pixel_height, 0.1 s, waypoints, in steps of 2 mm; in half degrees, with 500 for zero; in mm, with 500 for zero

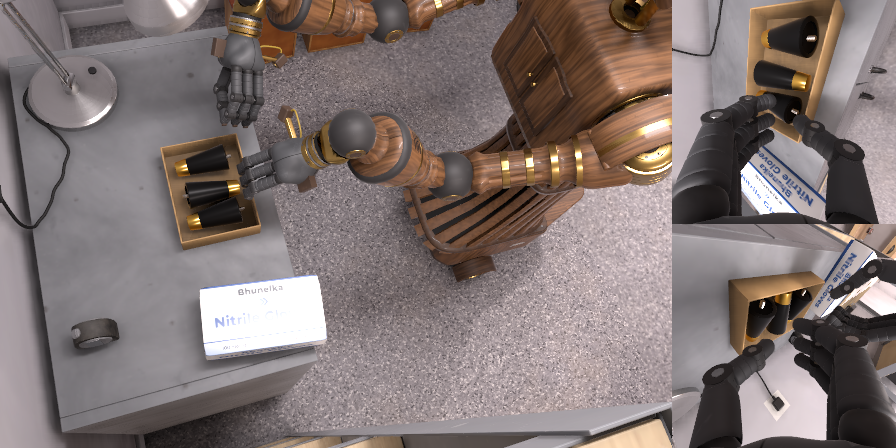R -55 1005 566, -13 58 -80, 56 -63 -54, 20, tips 0 -20 145, 23 18 147, 0 18 147, -23 18 147. L -1 1009 435, -62 78 -6, 73 61 31, 19, tips 0 19 145, 23 -18 146, 0 -18 146, -23 -18 146. Camera 2020, 13 93 33, 99 -14 0

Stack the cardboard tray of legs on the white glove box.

R207121499502501500501t500500500i500500500m500500500r500500500 L254178494500499499499t500500500i500500501m500500501r500500501
